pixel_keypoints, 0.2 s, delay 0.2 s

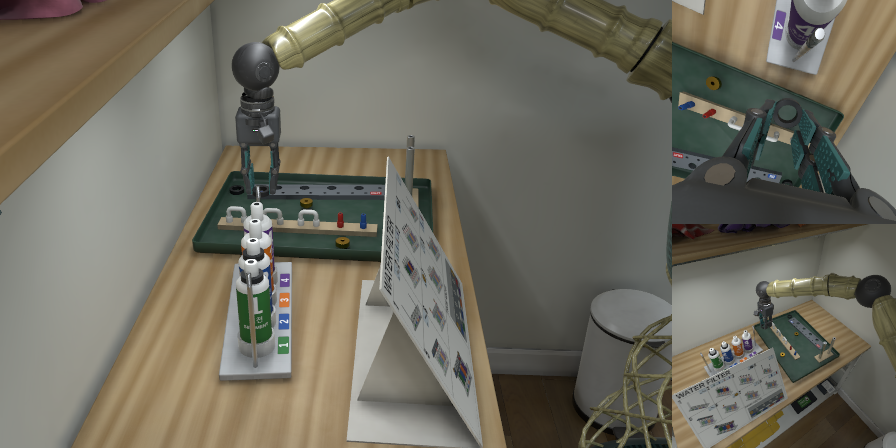R -148 -86 1400, 0 88 48, -100 0 0, 32. Base. Camera 1557, 0 -88 -48

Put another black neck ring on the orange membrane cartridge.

R419305442427397443417397445 B500500500
